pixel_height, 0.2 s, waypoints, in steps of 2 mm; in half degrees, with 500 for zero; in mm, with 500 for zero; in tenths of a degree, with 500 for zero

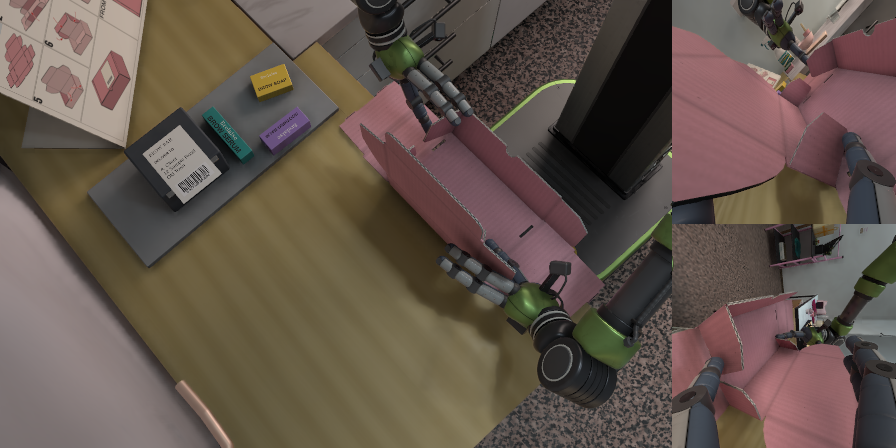R 74 1004 488, 55 39 -74, 25 -92 -30, 126, tips 0 -76 145, 12 74 147, -12 74 147. L 112 1040 285, -67 13 73, 52 79 32, 126, tips 0 74 146, 12 -74 147, -12 -74 147. Base. Camera 1996, -8 95 31, 100 9 0

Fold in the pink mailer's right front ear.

R458134496504485498500t500502501i500500500m500500500 L473253474496500501500t500527483i500500499 B500500500
